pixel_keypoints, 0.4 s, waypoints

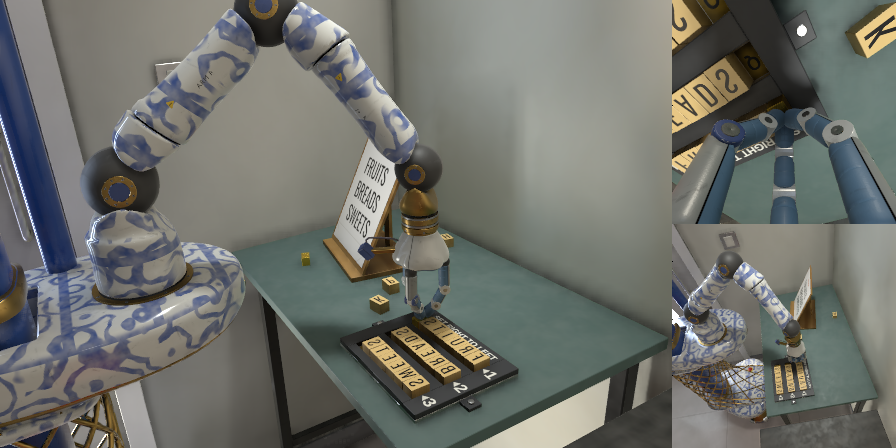R 148 146 915, 8 93 37, 54 -35 76, 0, tips 0 -7 147, 7 4 147, -6 4 147. Base. Camera 523, -8 -93 -36

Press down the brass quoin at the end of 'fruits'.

R583540506577646489591622521t500529479i466481467m535479466 B500500500
